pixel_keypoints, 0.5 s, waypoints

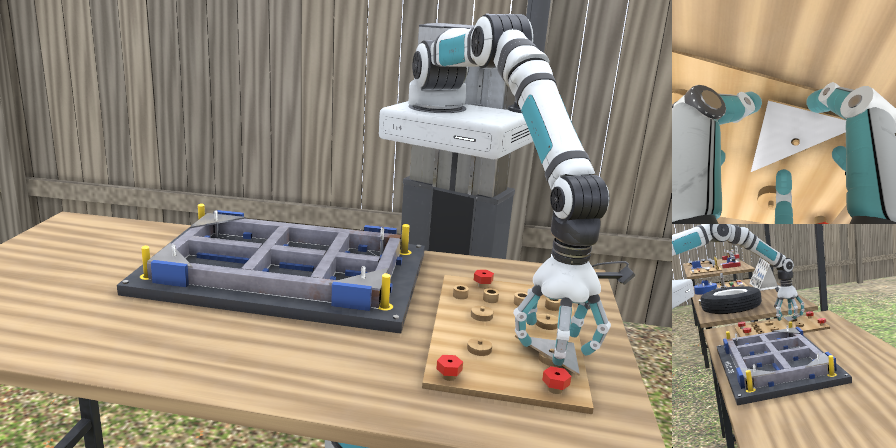R 379 194 1131, -2 93 35, -79 21 -58, 91, tips 0 -47 147, 45 -15 147, 36 50 147, -31 43 147, -70 -23 147. Base. Camera 597, 2 -94 -35

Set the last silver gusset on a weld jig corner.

R728585506738665506698696504i500500500m500500500r500500500l500500500 B500500500
